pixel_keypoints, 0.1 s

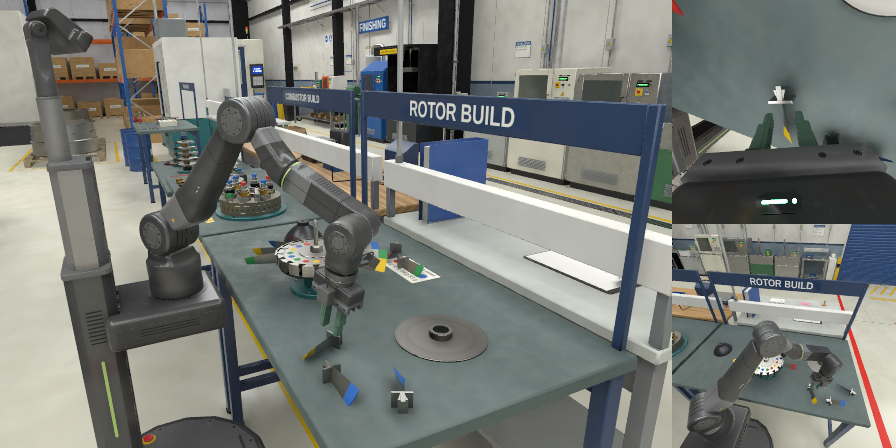R -10 221 1075, -14 88 46, 68 43 -60, 30. Base. Camera 593, -3 -96 -29

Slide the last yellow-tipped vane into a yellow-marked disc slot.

R502593508486649508501668508 B500500500
